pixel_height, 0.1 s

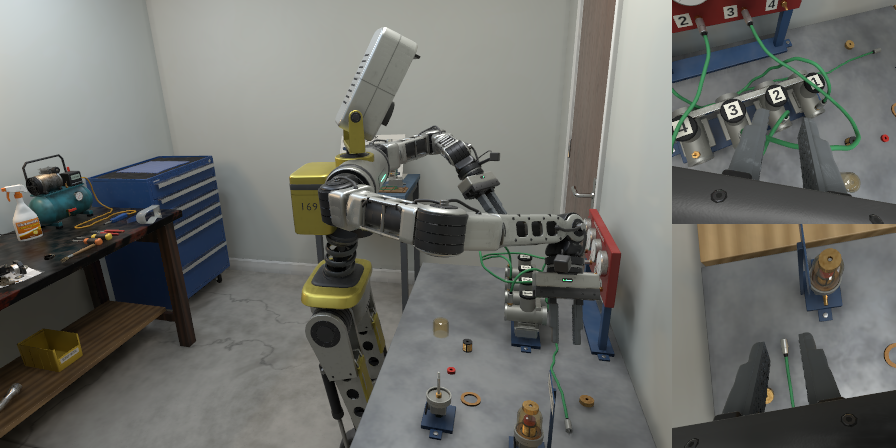R 398 525 775, -13 87 -48, -97 -1 25, 26. L 415 427 1236, 40 72 -57, -79 -4 -61, 26. Base. Camera 725, -2 32 95, 100 7 0

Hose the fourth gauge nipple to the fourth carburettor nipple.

R569363147500506499500 L500214301488507491500 B500500500
